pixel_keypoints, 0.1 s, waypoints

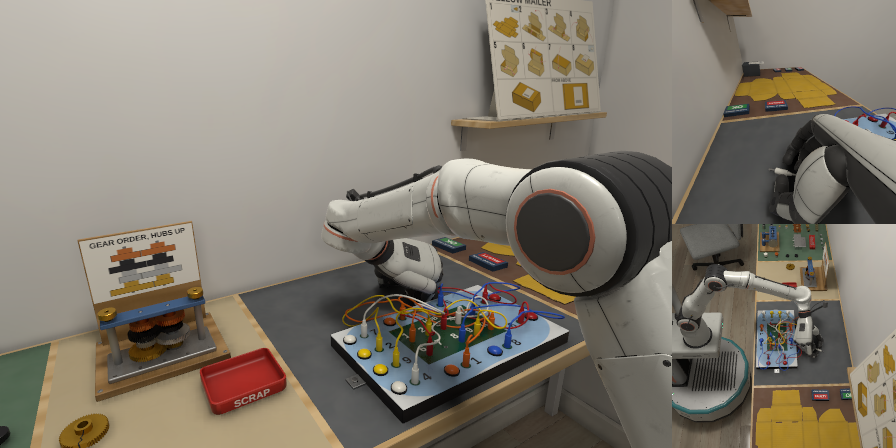R 156 137 910, 0 60 80, 100 -3 2, 8, tips 24 45 154, 25 88 156, 9 62 105, -14 57 94, -30 55 84. Base. Camera 419, -3 -95 -31

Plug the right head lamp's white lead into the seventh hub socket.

R576548501564591500573591500t500500500i500500500m500500499r500499499l500500500 B501500500
